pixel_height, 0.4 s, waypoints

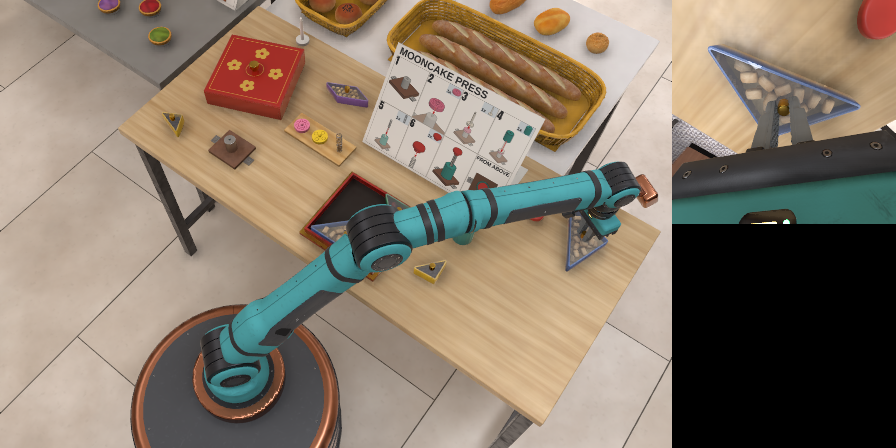R 599 1490 813, 0 100 0, -39 0 92, 14. Base. Camera 1536, -1 87 49, 100 2 0

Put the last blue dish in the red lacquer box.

R585230059500500500486 B500500500
